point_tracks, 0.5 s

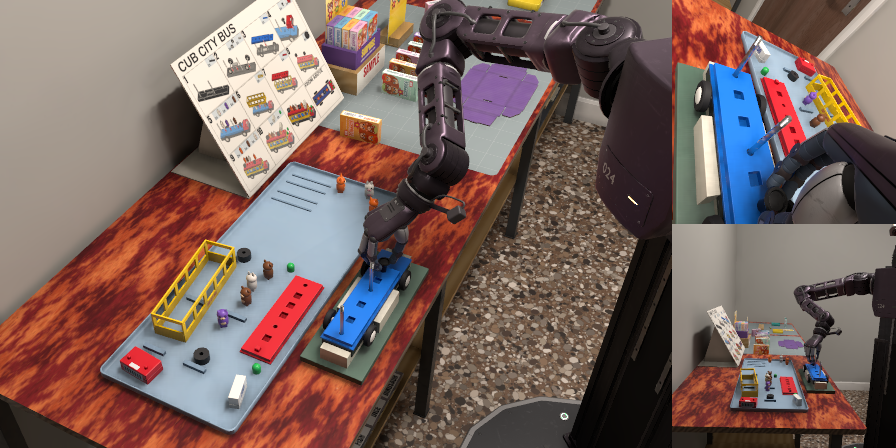R 81 62 1309, -1 75 66, -95 20 -24, 16, tips 12 24 104, 20 52 105, 6 53 105, -8 35 50, -18 34 45. Base. Camera 987, 0 -75 -66
0: (386.5, 204.9, 1.230)
1: (392.9, 257.4, 1.313)
2: (373.2, 261.9, 1.305)
3: (0.012, 0.024, 0.104)
4: (0.020, 0.052, 0.105)
5: (0.006, 0.053, 0.105)
6: (-0.008, 0.035, 0.050)
7: (-0.018, 0.034, 0.045)
base: (0.000, 0.000, 0.000)

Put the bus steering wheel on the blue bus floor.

0: (385.3, 202.7, 1.224)
1: (388.8, 255.7, 1.306)
2: (377.4, 258.4, 1.302)
3: (0.014, 0.032, 0.102)
4: (0.020, 0.048, 0.104)
5: (0.006, 0.050, 0.104)
